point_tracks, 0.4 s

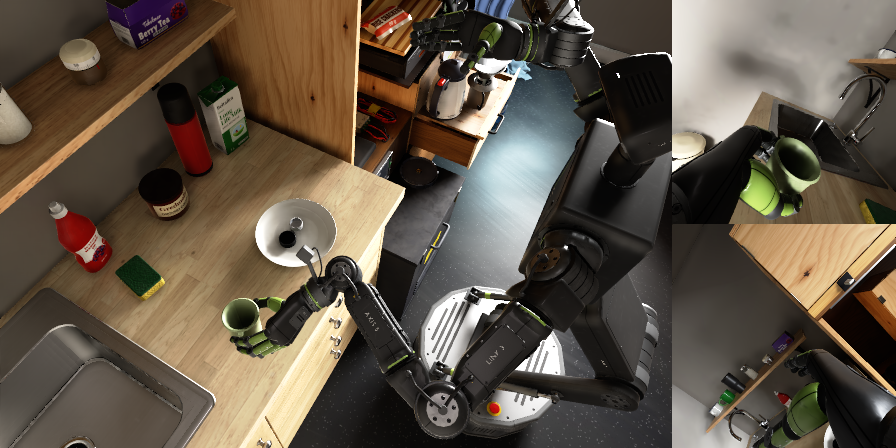R 174 -290 772, -82 50 -29, -58 -70 42, 96, tips 15 -12 123, 21 106 124, 4 106 125, -13 107 122, -28 104 102. L -182 197 933, -87 14 46, 20 -77 60, 59, tips 15 -10 124, 20 -84 125, 4 -84 125, -12 -82 121, -28 -81 109. Camera 990, 0 -56 -83
0: (493.5, 18.9, 0.807)
1: (465.3, 66.4, 0.748)
2: (417.8, 27.7, 0.796)
3: (0.015, -0.012, 0.123)
4: (0.021, 0.106, 0.124)
5: (0.004, 0.106, 0.125)
6: (-0.013, 0.107, 0.122)
7: (-0.028, 0.104, 0.102)
10: (293.6, 319.7, 0.877)
11: (249.2, 304.9, 0.957)
12: (236.7, 340.6, 0.909)
13: (0.015, -0.010, 0.124)
14: (0.020, -0.084, 0.125)
15: (0.004, -0.084, 0.125)
16: (-0.012, -0.082, 0.121)
17: (-0.028, -0.081, 0.109)

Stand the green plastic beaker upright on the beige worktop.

0: (493.4, 18.9, 0.807)
1: (465.3, 66.4, 0.748)
2: (417.8, 27.7, 0.796)
10: (294.8, 328.1, 0.900)
11: (248.6, 314.8, 0.971)
12: (239.8, 344.3, 0.935)
13: (0.014, -0.025, 0.123)
14: (0.021, -0.077, 0.125)
15: (0.004, -0.078, 0.125)
16: (-0.012, -0.080, 0.121)
